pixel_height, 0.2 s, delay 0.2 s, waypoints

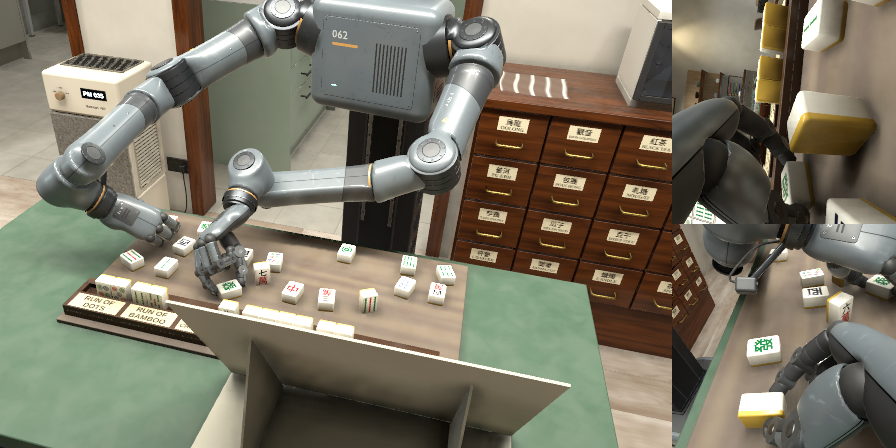R -316 645 982, 21 74 64, 89 13 -44, 7, tips 16 29 123, 25 61 124, 6 44 70, -13 40 62. L -164 642 808, 33 73 -60, 75 19 63, 21, tips 16 -20 124, 26 -70 125, 6 -44 74, -13 -40 66. Base. Camera 675, 3 53 85, 100 -5 0

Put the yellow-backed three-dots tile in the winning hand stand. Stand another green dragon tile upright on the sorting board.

R162212066485505504493t502511497i499489495m500500495r500501495 L228265070501500500485t502486497i499512497m500500495r500500497 B500500500
